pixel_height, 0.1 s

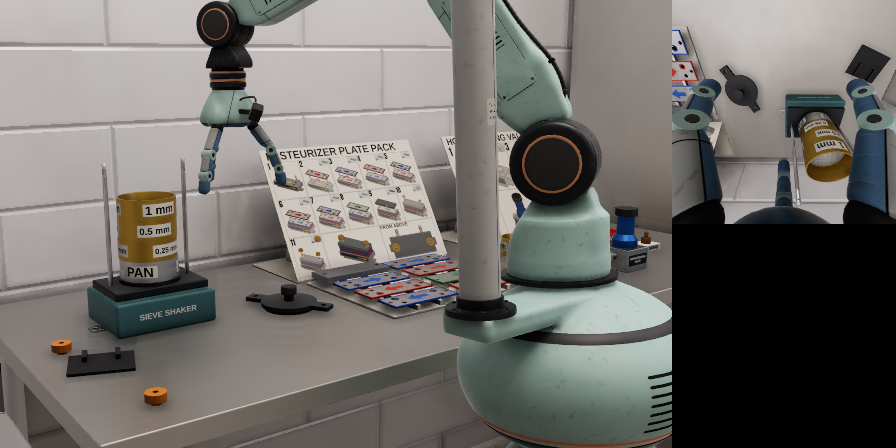R -176 197 1364, 1 100 -1, -100 1 -10, 142, tips 0 -82 146, 71 41 147, -71 41 146. Base. Camera 460, 0 20 98, 100 0 0

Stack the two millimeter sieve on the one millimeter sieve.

R231178263t500500500i500499499m500500500 B500468500
